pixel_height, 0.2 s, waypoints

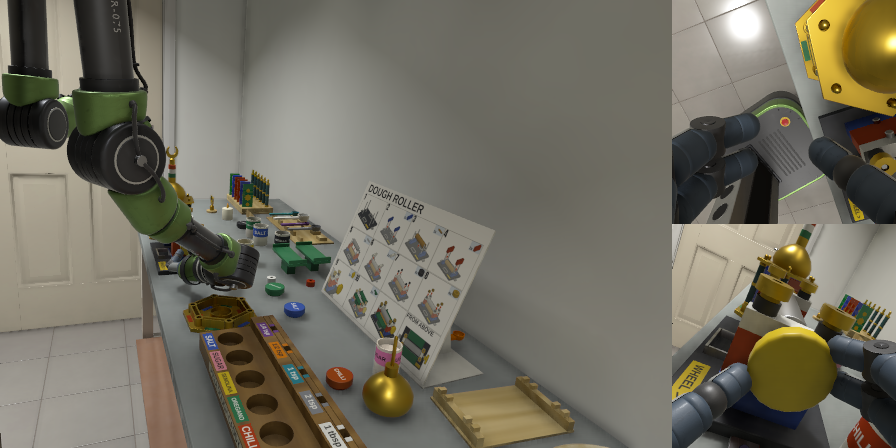R -310 381 1061, -42 -1 91, 79 -51 36, 41, tips 0 -26 143, 12 32 146, -12 32 146. L -536 253 1301, 0 100 0, 100 0 1, 28, tips 0 23 145, 12 -22 147, -12 -22 146. Base. Camera 456, 3 26 96, 100 -10 0

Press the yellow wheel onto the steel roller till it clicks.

R190247075500499500485t500540478i500460484m500460484 L135169202500500500501t500500500i500500500m500500500 B500500500
